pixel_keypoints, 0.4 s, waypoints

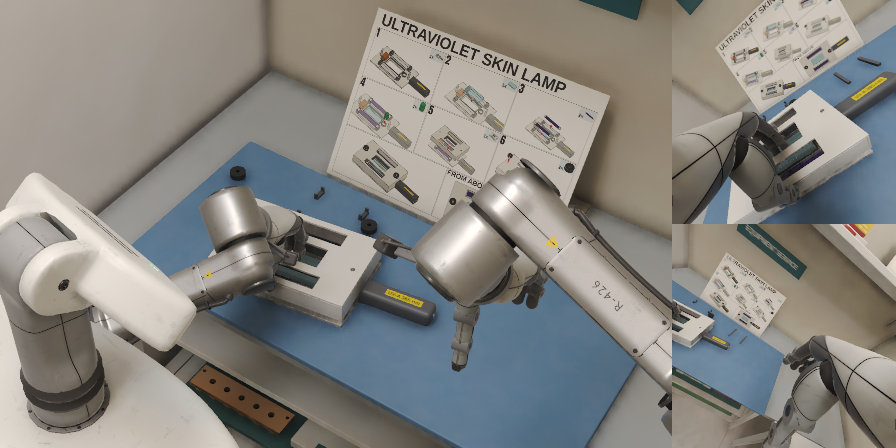R 164 110 1251, -2 72 70, 60 -55 58, 104, tips 9 -10 133, 25 112 135, 7 113 135, -11 113 131. L -84 70 1722, -2 70 72, -42 64 -64, 48, tips 13 -19 134, 25 -82 135, 7 -83 135, -11 -47 60. Base. Camera 1315, 2 -72 -70

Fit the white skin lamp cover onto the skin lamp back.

R658532500 L444489501437587504453553499t501464490i498519496m499519494r500500500 B500500500
